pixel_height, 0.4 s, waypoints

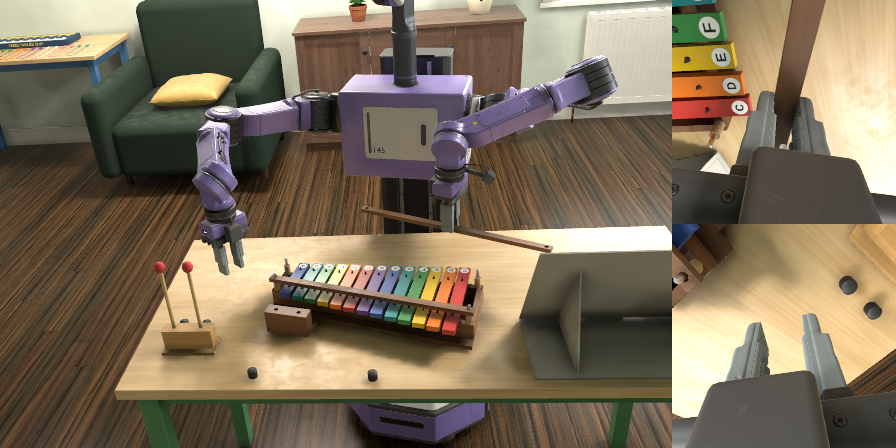R -301 775 1265, 1 100 -1, -72 0 -69, 30. L 208 762 1358, 0 100 0, 53 0 85, 17. Base. Camera 913, -4 48 88, 100 8 0

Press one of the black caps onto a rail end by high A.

R230264138500500500500 L449223152500500500493 B549495381
